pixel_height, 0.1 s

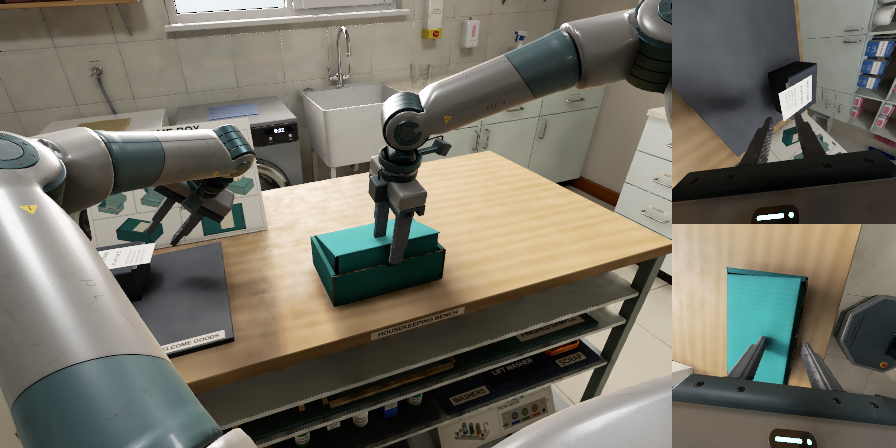R 82 427 636, -6 98 18, 31 19 -93, 65. L -367 404 672, -69 70 18, -73 -66 -18, 40. Base. Camera 539, -2 51 86, 100 5 0

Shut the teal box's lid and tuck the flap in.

R389257082496500499499 L164232134500500501500 B500500500
